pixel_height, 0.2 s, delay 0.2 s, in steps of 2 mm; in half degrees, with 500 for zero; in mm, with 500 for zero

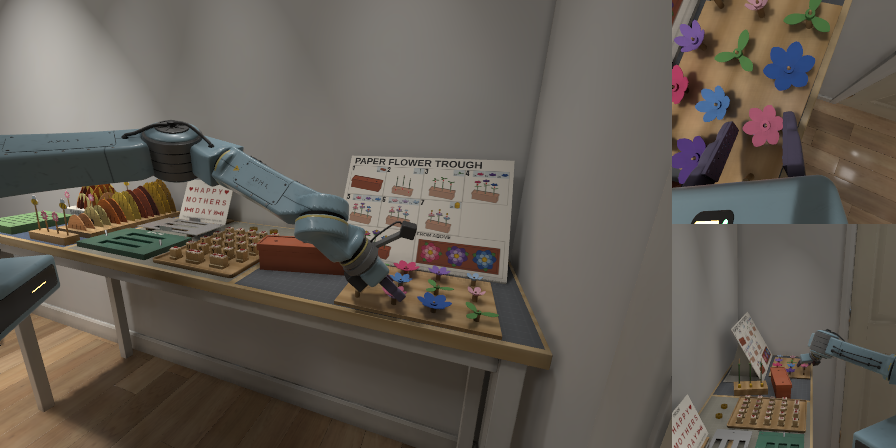R 114 261 496, 70 71 10, 15 0 -99, 55. Camera 1084, 0 26 97, 100 -2 0

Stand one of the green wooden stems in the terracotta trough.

R396288416499498501499
